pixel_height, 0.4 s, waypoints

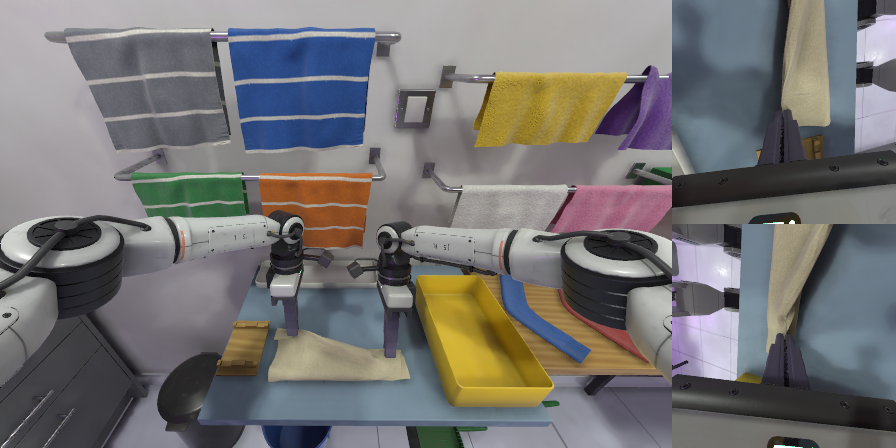R 120 534 328, 0 94 -34, 1 34 94, 2. L -102 524 374, 0 98 -19, -1 -19 -98, 2. Base. Head 0 32. Camera 578, 0 53 85, 100 0 0

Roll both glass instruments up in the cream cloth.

R388346040496500500499 L293332030498500501498 B500500500 E503501
